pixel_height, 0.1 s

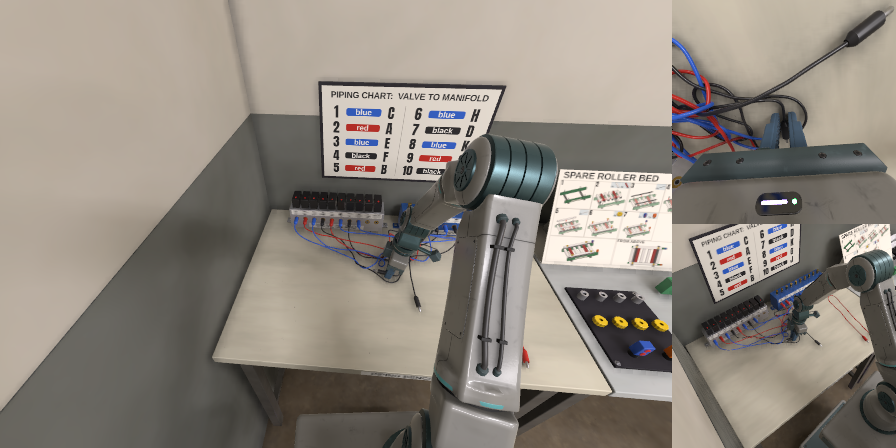R 166 693 552, -19 98 6, -32 0 -95, 11. Base. Camera 707, 0 66 75, 100 0 0

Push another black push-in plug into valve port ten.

R389271020500494500489
